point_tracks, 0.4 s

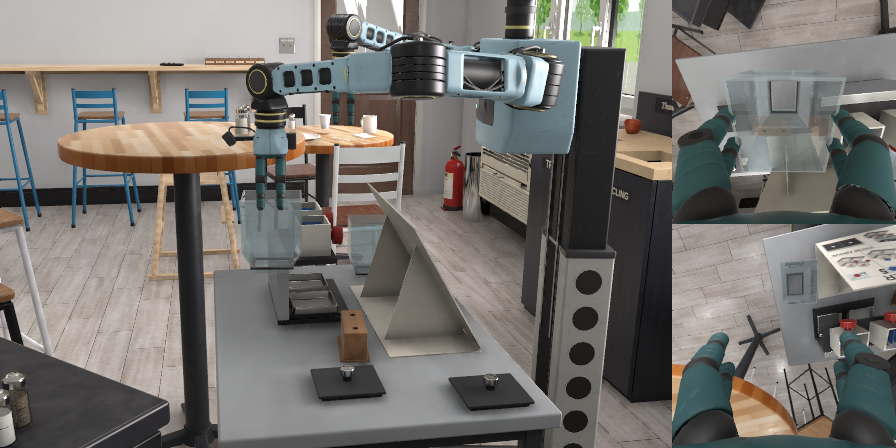R 18 -274 1907, -1 97 26, -1 26 -97, 112, tips 19 -66 131, 19 66 131, -19 66 131, -19 -66 131. L -126 -55 1452, -1 97 26, -5 -26 97, 100, tips 18 58 132, 19 -58 132, -19 -58 132, -19 58 132. Base. Camera 633, 1 -97 -26
0: (342.7, 67.8, 1.876)
1: (342.2, 112.7, 1.971)
2: (342.1, 118.9, 1.844)
3: (0.019, -0.066, 0.131)
4: (0.019, 0.066, 0.131)
5: (-0.019, 0.066, 0.131)
6: (-0.019, -0.066, 0.131)
10: (269.5, 133.2, 1.421)
11: (271.4, 188.2, 1.510)
12: (269.6, 201.7, 1.394)
13: (0.018, 0.058, 0.132)
14: (0.019, -0.058, 0.132)
15: (-0.019, -0.058, 0.132)
16: (-0.019, 0.058, 0.132)
base: (0.000, 0.000, 0.000)

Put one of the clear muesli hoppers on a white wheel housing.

0: (342.8, 47.8, 1.864)
1: (342.3, 93.9, 1.959)
2: (342.3, 98.9, 1.831)
3: (0.019, -0.065, 0.131)
4: (0.019, 0.067, 0.131)
10: (269.0, 107.2, 1.409)
11: (270.8, 164.9, 1.490)
12: (269.1, 175.0, 1.389)
13: (0.018, 0.020, 0.133)
14: (0.019, 0.002, 0.126)
15: (-0.019, 0.001, 0.127)
16: (-0.019, -0.001, 0.126)
